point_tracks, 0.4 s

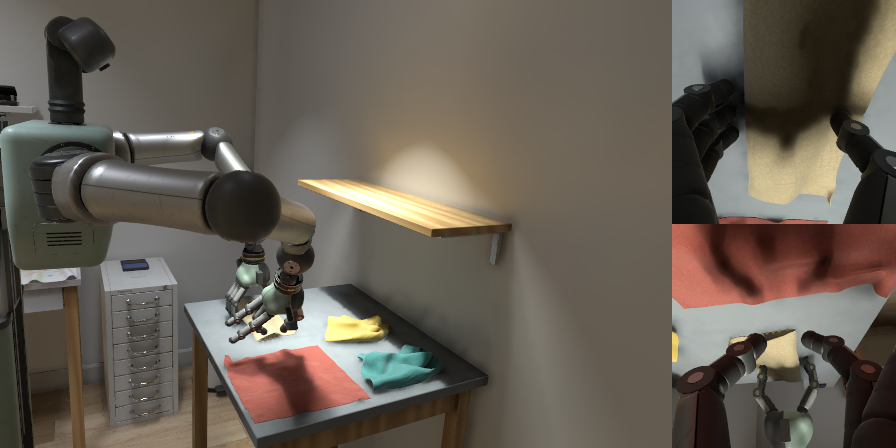R -142 240 1104, -26 76 60, -90 3 -43, 30, tips 0 -25 145, 23 101 131, 0 23 147, -23 101 131. L -229 242 1313, -6 97 23, 86 -7 50, 83, tips 0 51 145, 23 -49 147, 0 -50 147, -23 -49 147. Base. Camera 560, 7 -97 -22
0: (283.6, 292.4, 1.032)
1: (283.6, 325.9, 1.114)
2: (263.0, 328.5, 1.093)
3: (0.000, -0.025, 0.145)
4: (0.023, 0.101, 0.131)
5: (0.000, 0.023, 0.147)
6: (-0.023, 0.101, 0.131)
10: (252.3, 269.7, 1.285)
11: (269.0, 308.3, 1.339)
12: (233.4, 314.4, 1.287)
13: (0.000, 0.051, 0.145)
14: (0.023, -0.049, 0.147)
15: (0.000, -0.050, 0.147)
16: (-0.023, -0.049, 0.147)
base: (0.000, 0.000, 0.000)

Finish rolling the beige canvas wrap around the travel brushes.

0: (283.6, 292.4, 1.032)
1: (283.7, 325.9, 1.114)
2: (262.9, 328.5, 1.093)
4: (0.023, 0.103, 0.128)
5: (0.000, 0.023, 0.146)
6: (-0.023, 0.103, 0.129)
10: (252.1, 269.6, 1.285)
11: (266.5, 308.6, 1.335)
12: (235.7, 313.8, 1.290)
13: (0.000, 0.042, 0.145)
14: (0.023, -0.041, 0.147)
15: (0.000, -0.042, 0.147)
16: (-0.023, -0.041, 0.147)
